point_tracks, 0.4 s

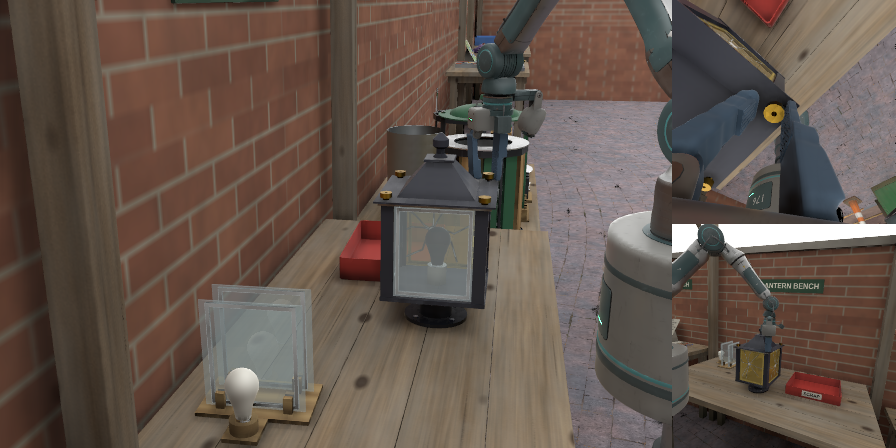R 352 -111 1661, 1 96 29, 98 -6 19, 32. Base. Camera 684, -1 -96 -29
0: (495.5, 119.5, 1.627)
1: (481.4, 173.7, 1.656)
2: (503.5, 172.5, 1.666)
base: (0.000, 0.000, 0.000)

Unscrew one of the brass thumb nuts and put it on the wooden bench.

0: (496.8, 119.7, 1.623)
1: (481.9, 173.2, 1.660)
2: (505.7, 173.5, 1.656)
